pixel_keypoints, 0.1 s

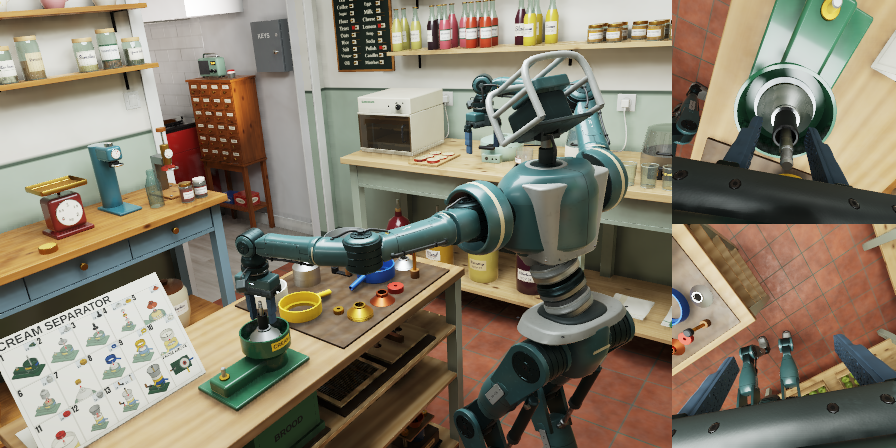R 497 -261 1924, 10 93 35, 87 -25 43, 110. L -189 239 1477, 10 93 36, -87 -9 48, 50. Base. Camera 870, -10 -93 -35

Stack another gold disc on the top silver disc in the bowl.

R645331500 L427552503 B500500500
